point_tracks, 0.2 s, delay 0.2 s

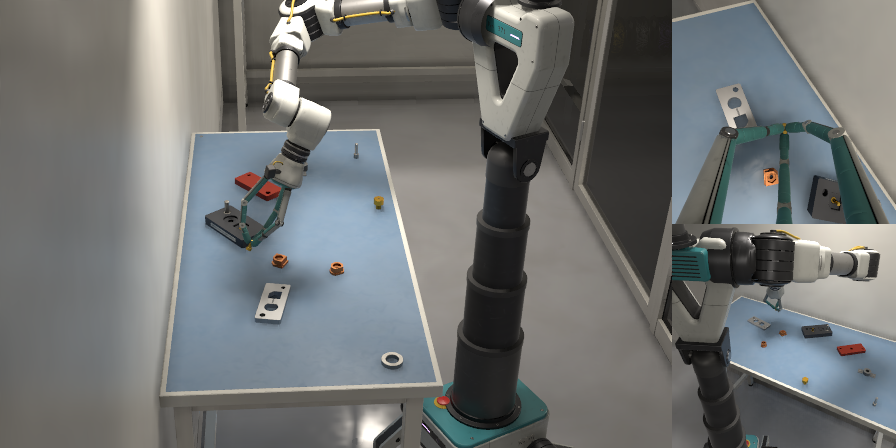R -181 36 2149, -43 87 22, -53 -44 72, 3, tips 0 -6 199, 8 5 199, -7 5 199. Base. Camera 2113, 1 -85 -52
0: (275.3, 190.9, 2.123)
1: (254.7, 241.8, 2.140)
2: (249.7, 236.9, 2.157)
3: (0.000, -0.006, 0.199)
4: (0.008, 0.005, 0.199)
5: (-0.007, 0.005, 0.199)
base: (0.000, 0.000, 0.000)

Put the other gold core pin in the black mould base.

0: (257.6, 167.4, 2.204)
1: (241.6, 215.5, 2.242)
2: (238.3, 211.1, 2.256)
3: (0.000, 0.000, 0.197)
4: (-0.003, -0.001, 0.195)
5: (0.003, 0.000, 0.194)
